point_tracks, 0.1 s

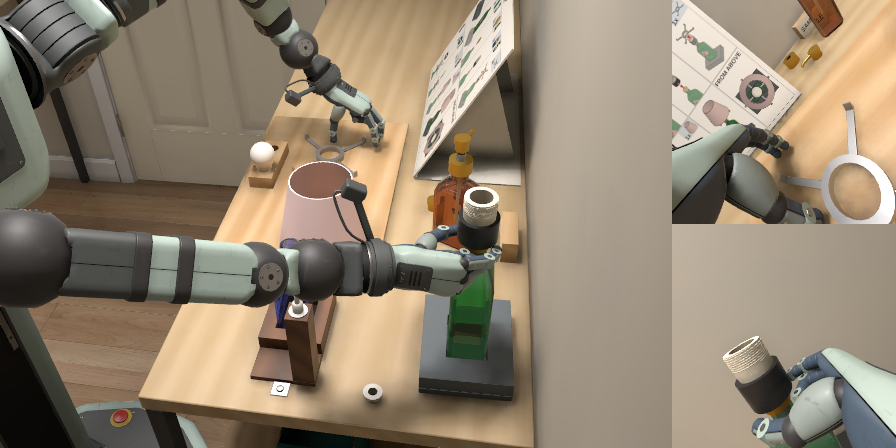R 164 21 831, 67 -33 67, 74 41 -53, 29, tips 13 10 104, 12 67 105, 5 37 62, -8 34 55. L 36 -164 1341, 6 77 63, -98 -7 17, 70, tips 12 2 105, 20 -81 106, 5 -81 105, -9 -34 55. Base. Camera 1545, -5 -77 -64
0: (413.2, 279.3, 0.751)
1: (455.5, 231.9, 0.844)
2: (490.4, 249.2, 0.818)
3: (0.013, 0.010, 0.104)
4: (0.012, 0.067, 0.105)
5: (0.005, 0.037, 0.062)
6: (-0.008, 0.034, 0.055)
10: (351.2, 81.3, 1.265)
11: (331.0, 136.6, 1.349)
12: (377.1, 138.7, 1.333)
13: (0.012, 0.002, 0.105)
14: (0.020, -0.081, 0.106)
15: (0.005, -0.081, 0.105)
16: (-0.009, -0.034, 0.055)
base: (0.000, 0.000, 0.000)

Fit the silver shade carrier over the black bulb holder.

0: (412.8, 279.7, 0.750)
1: (455.3, 232.1, 0.843)
2: (490.0, 249.4, 0.817)
3: (0.012, 0.010, 0.104)
5: (0.005, 0.037, 0.063)
6: (-0.008, 0.034, 0.056)
10: (337.5, 71.6, 1.238)
11: (317.7, 128.6, 1.322)
12: (364.8, 130.7, 1.306)
